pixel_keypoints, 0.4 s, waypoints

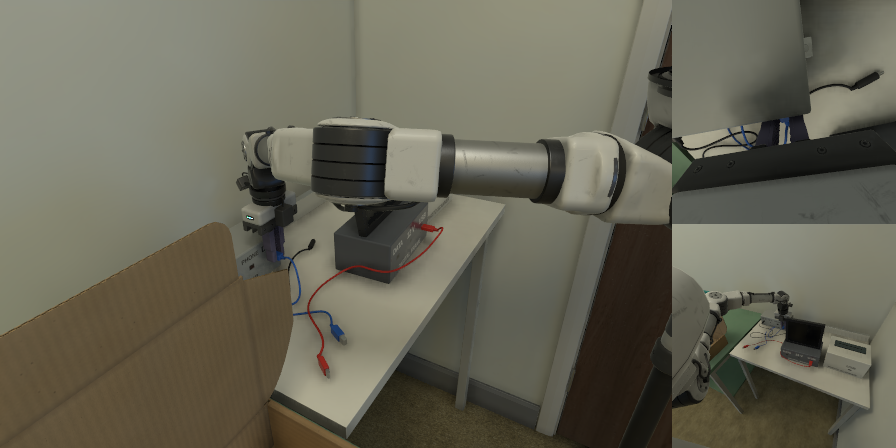R -125 59 909, 4 88 47, 53 -41 74, 14. Base. Camera 520, -4 -88 -46

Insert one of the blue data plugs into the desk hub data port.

R433463499432549494446533504 B500500500
